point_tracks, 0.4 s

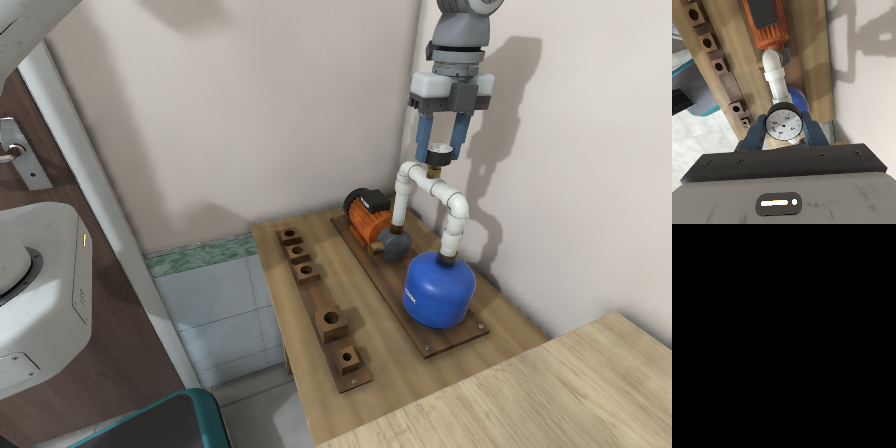R 171 -120 515, -1 83 56, 98 -11 18, 49. Base. Camera 514, 1 -82 -57
0: (452.9, 73.3, 0.448)
1: (417.7, 153.1, 0.509)
2: (455.2, 150.4, 0.522)
base: (0.000, 0.000, 0.000)

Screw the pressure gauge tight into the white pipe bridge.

0: (453.0, 73.6, 0.448)
1: (420.7, 146.8, 0.535)
2: (454.5, 157.2, 0.497)
